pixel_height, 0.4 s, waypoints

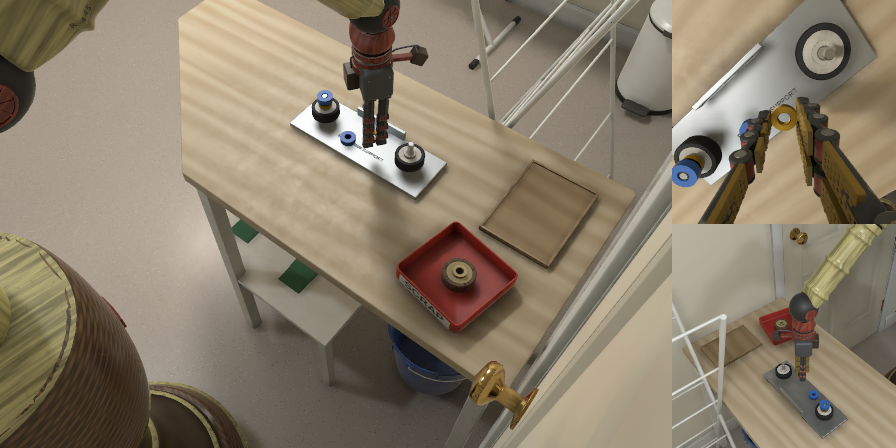R 40 840 776, 1 100 1, 22 1 -98, 26. Camera 926, -3 83 56, 100 3 0

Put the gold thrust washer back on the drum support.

R404128113499500501489
